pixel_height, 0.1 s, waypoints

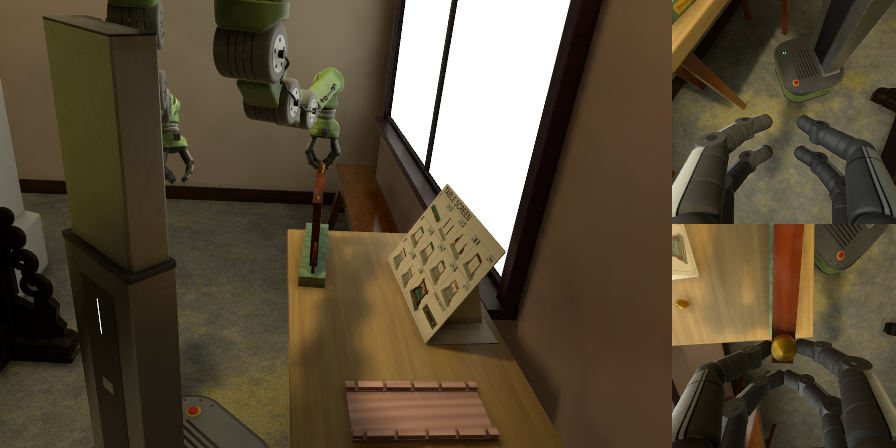R 1 571 1632, -1 100 -1, -100 -1 -5, 19, tips 18 -17 146, 18 18 146, -18 4 145, -18 -5 145. L -470 684 1696, 26 85 -45, -87 1 -49, 24, tips 19 20 146, 18 -20 147, -18 -20 146, -18 20 147. Base. Camera 842, 4 43 90, 100 -8 0

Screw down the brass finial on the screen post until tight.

R321163269500515500485t501525487i499464481m500467477r500533477 L178177158500500500501t500499500i500500500m500500500r500500500 B500500500
